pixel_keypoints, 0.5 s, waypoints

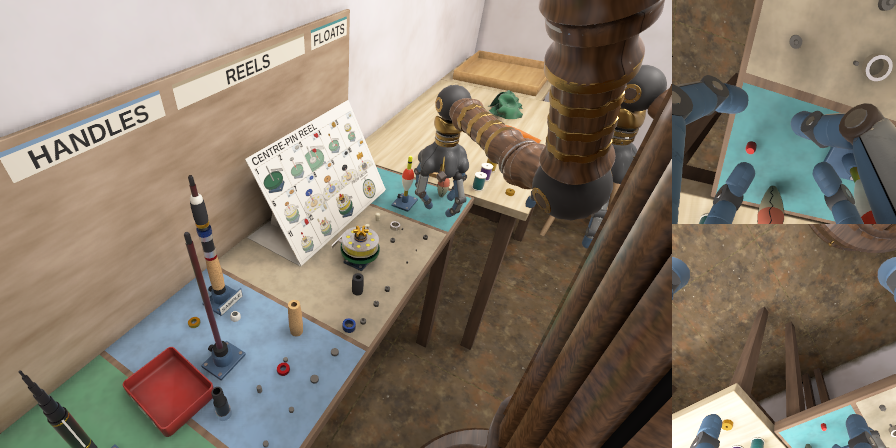R 560 -31 955, 0 78 63, -95 -20 24, 195, tips 0 -110 179, 109 0 179, 0 109 179, -109 0 179. L 277 -65 1168, 0 78 62, -86 32 -39, 57, tips 0 22 179, 54 0 179, 0 -54 179, -54 0 179. Base. Camera 764, 0 -78 -63

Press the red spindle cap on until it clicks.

R765410500 L618406546603464548617455541t500500500i476500500m500524500r523500500 B500500500
